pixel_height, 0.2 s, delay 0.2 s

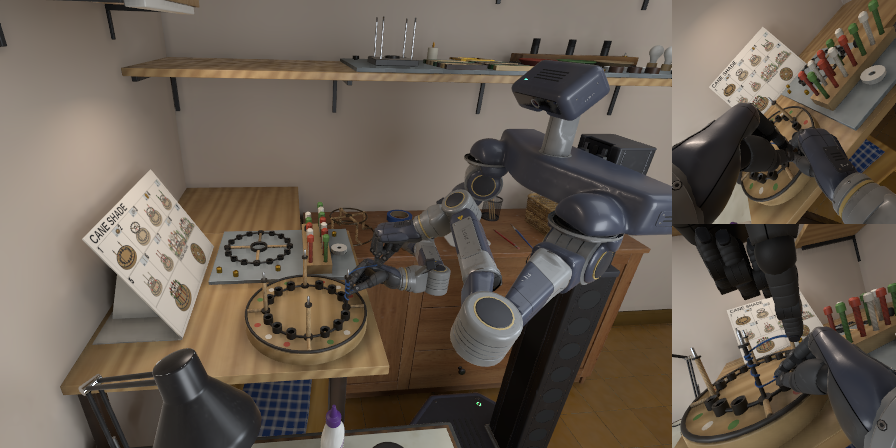R 52 577 810, -77 31 -56, -64 -47 61, 0, tips 11 42 125, 18 49 125, 6 45 64, -11 43 56, -22 41 51. L 121 505 833, -30 95 4, 92 30 -27, 0, tips 14 -41 125, 17 -51 126, 6 -45 63, -10 -43 56, -22 -42 50. Base. Camera 639, 1 44 90, 100 -3 0

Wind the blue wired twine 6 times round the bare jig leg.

R349288061500500500500t505514496i500491496m500499500r500500500l500500500 L387284120524502503500t502479492i504520491m500500500r500500500l500500500 B500500500
